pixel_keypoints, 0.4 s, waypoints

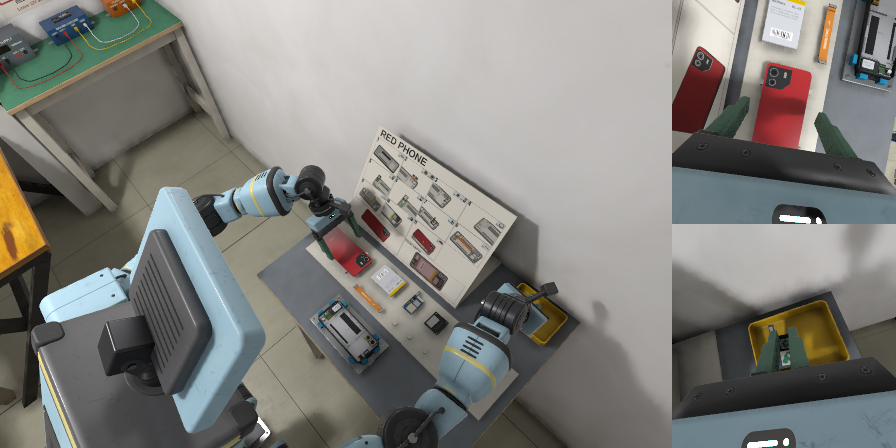R 474 193 984, 64 7 76, 55 65 -52, 14. L 22 56 1130, 41 77 48, -76 59 -29, 92. Base. Camera 1025, -11 -55 -83

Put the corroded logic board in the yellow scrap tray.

R676628521688617515694626523 L489478500 B500500500
